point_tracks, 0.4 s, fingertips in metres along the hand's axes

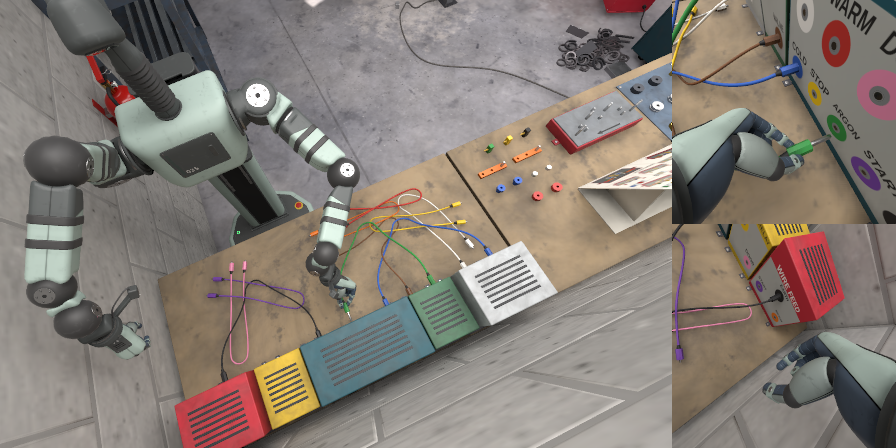R -473 266 771, -28 5 96, 48 88 9, 12, tips 12 22 104, 13 56 105, 5 37 63, -8 34 56. L 29 254 1005, -4 90 44, -83 21 -52, 5, tips 14 -26 104, 14 -49 105, 5 -38 53, -8 -36 46. Base. Camera 1092, -8 -35 -93
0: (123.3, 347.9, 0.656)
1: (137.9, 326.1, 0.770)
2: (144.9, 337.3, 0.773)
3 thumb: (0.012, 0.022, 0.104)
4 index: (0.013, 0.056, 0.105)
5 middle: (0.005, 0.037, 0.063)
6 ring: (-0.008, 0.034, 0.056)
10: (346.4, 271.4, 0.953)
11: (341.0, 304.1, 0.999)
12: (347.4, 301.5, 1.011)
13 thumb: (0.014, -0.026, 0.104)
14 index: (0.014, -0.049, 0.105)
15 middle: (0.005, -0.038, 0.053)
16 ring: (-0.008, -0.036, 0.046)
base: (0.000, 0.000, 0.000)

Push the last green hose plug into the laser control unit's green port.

0: (123.3, 347.9, 0.656)
1: (137.9, 326.2, 0.770)
2: (144.9, 337.4, 0.772)
4 index: (0.012, 0.057, 0.105)
10: (347.6, 272.2, 0.952)
11: (342.7, 304.6, 0.999)
12: (347.9, 302.5, 1.009)
13 thumb: (0.016, -0.039, 0.100)
14 index: (0.016, -0.036, 0.101)
